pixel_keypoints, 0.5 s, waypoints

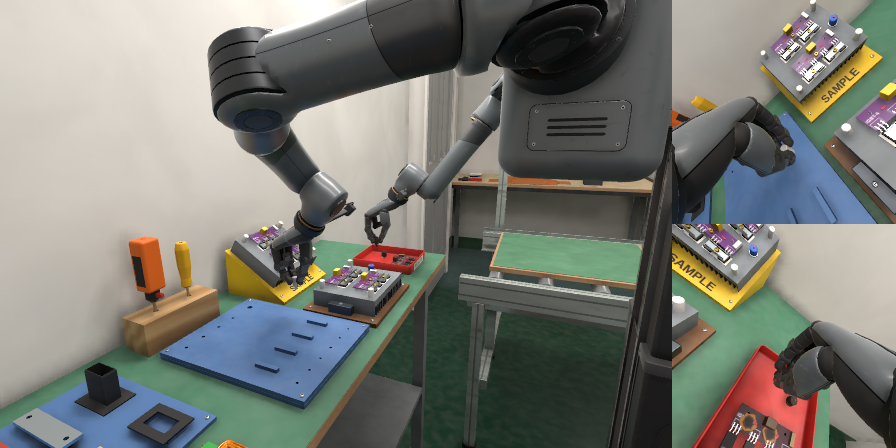R 130 46 1223, 3 97 22, -89 -7 45, 2, tips 17 38 123, 25 59 125, 6 53 123, -14 43 56. L -91 119 870, 2 97 24, 81 12 -57, 4, tips 17 -36 123, 24 -57 124, 6 -55 124, -14 -43 57. Base. Camera 414, -2 -97 -24

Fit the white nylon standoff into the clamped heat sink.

R540475514541531516538530512t501507498i499490496m500501501r500499500 L505489572509562572504560568t501490497i500505498m500506497r500500500 B500500500
